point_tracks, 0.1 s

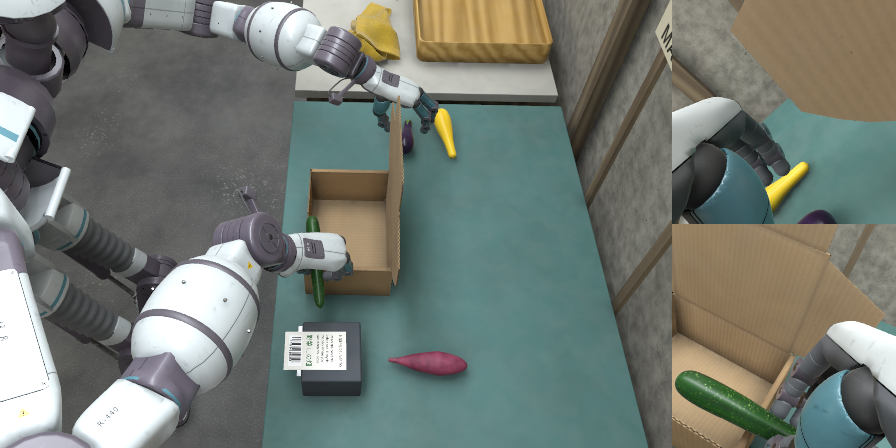R -34 82 1193, -6 37 93, 99 -7 9, 15, tips 22 38 153, 30 74 154, 5 74 154. L 164 -232 1492, 24 51 83, -96 -1 28, 64, tips 21 -16 153, 30 -100 155, 6 -101 154. Base. Camera 1168, 0 -58 -81
0: (319.3, 245.3, 1.081)
1: (307.7, 267.3, 1.191)
2: (326.5, 265.9, 1.194)
3: (0.022, 0.038, 0.153)
4: (0.030, 0.074, 0.154)
5: (0.005, 0.074, 0.154)
10: (396.9, 88.9, 1.393)
11: (387.3, 124.6, 1.504)
12: (422.9, 123.3, 1.480)
13: (0.021, -0.016, 0.153)
14: (0.030, -0.100, 0.155)
15: (0.006, -0.101, 0.154)
base: (0.000, 0.000, 0.000)

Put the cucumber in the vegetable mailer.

0: (329.6, 208.3, 1.122)
1: (312.6, 238.1, 1.223)
2: (323.0, 238.2, 1.228)
3: (0.023, 0.055, 0.148)
4: (0.030, 0.064, 0.150)
5: (0.006, 0.068, 0.152)
10: (397.0, 88.8, 1.394)
11: (387.4, 124.7, 1.505)
12: (423.1, 123.4, 1.481)
13: (0.022, -0.016, 0.153)
14: (0.030, -0.101, 0.155)
15: (0.006, -0.100, 0.154)
